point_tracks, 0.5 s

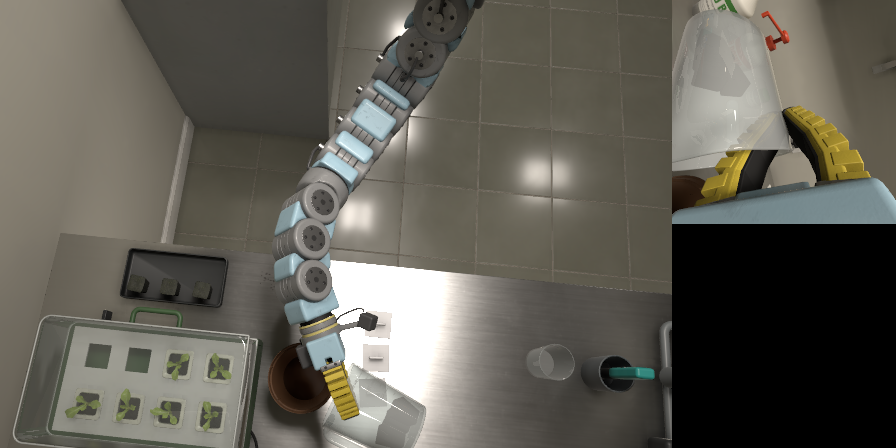R 24 307 878, 35 93 -8, -2 -7 -100, 1. Base. Camera 1185, 1 -27 -96
0: (323.8, 341.9, 0.887)
1: (349.5, 410.3, 0.889)
2: (349.6, 413.9, 0.868)
base: (0.000, 0.000, 0.000)

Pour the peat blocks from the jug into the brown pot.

0: (314.8, 337.0, 0.900)
1: (342.0, 405.8, 0.891)
2: (340.6, 408.4, 0.871)
